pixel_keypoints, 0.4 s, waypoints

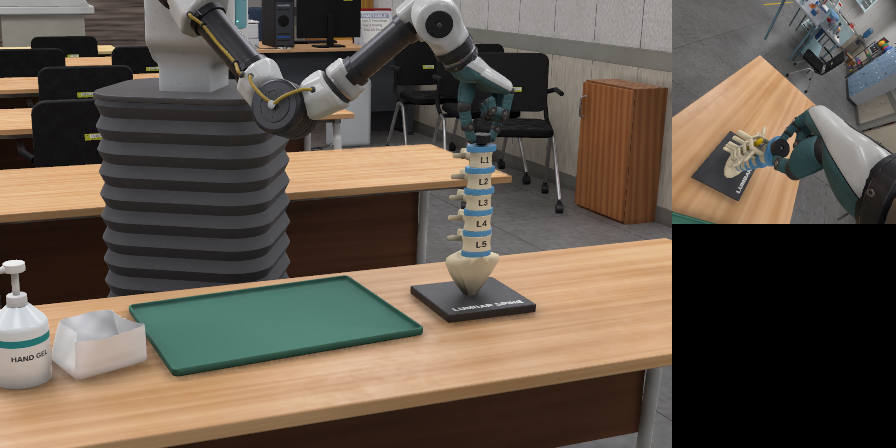R 248 -152 1592, -1 97 26, 92 -9 38, 13, tips 14 27 124, 16 66 125, 7 44 69, -10 41 62, -21 40 56. Base. Camera 575, 1 -97 -26

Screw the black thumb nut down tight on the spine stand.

R647259500639364508650365493t502511497i501489497m500500495r500500497l500500497 B500500500
